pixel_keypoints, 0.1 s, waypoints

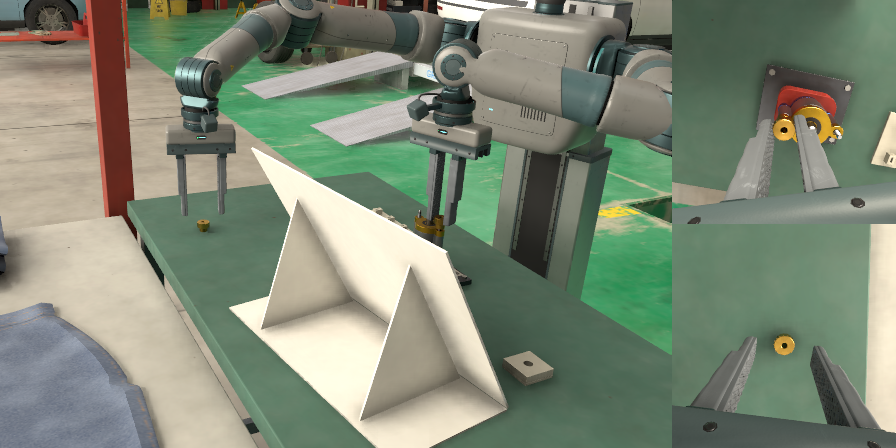R -266 -32 1372, -5 92 39, -97 5 -23, 60. L 182 -16 1186, -4 92 39, -74 -29 61, 23. Camera 564, 5 -92 -39

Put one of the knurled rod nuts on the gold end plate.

R364389501387473500347477501 L611386500600481501607490500
